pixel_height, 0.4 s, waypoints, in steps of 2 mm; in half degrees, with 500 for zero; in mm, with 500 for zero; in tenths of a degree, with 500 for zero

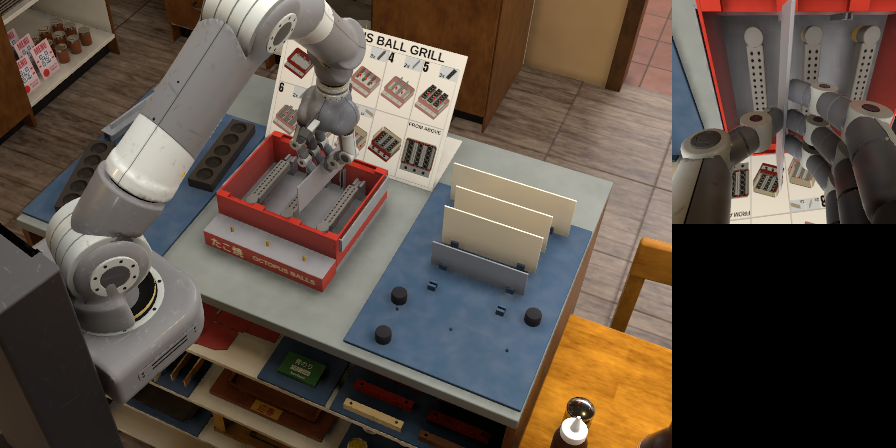R -29 1119 1261, -8 100 5, -84 -10 53, 0, tips 0 -11 175, 30 9 177, 0 9 178, -30 9 178. Base. Camera 2146, -1 72 70, 100 1 0

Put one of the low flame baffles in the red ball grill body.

R319160508501493501500t500528484i500485493m500485493r500485493 B500500500
